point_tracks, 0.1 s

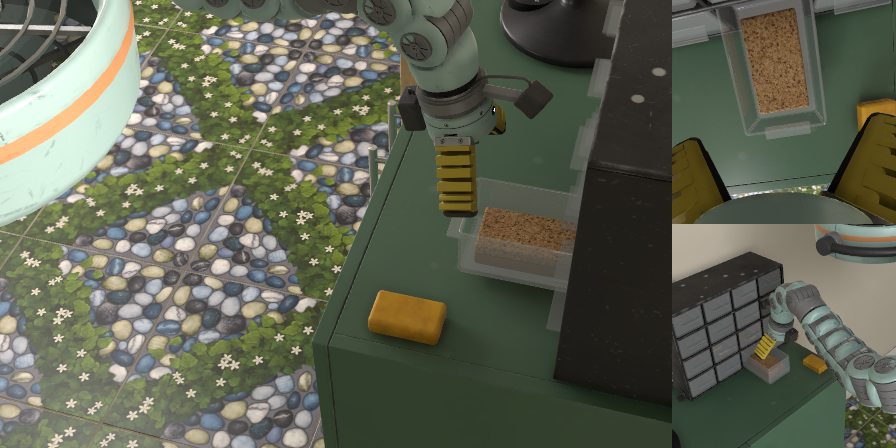R 146 -54 1072, 31 71 64, -32 71 -63, 87. Camera 1672, -6 -69 -73
0: (448.8, 79.0, 0.995)
1: (488.1, 137.4, 1.105)
2: (463.6, 207.2, 1.038)

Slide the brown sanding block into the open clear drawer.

0: (426.6, 61.5, 0.988)
1: (472.6, 121.5, 1.096)
2: (446.9, 191.1, 1.028)
